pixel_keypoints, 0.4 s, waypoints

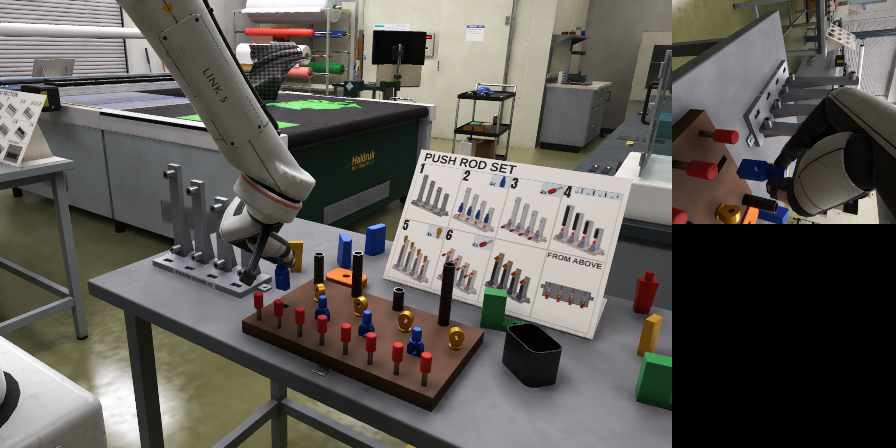R -100 61 920, 38 46 80, -83 -20 51, 0, tips 21 52 176, 23 83 178, 9 64 89, -14 60 80, -31 60 72. Base. Camera 462, 2 -94 -33

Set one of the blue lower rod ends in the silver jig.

R375472528416517529410514526t501514496i502488496m500500500r499500501l501500500 B500500500
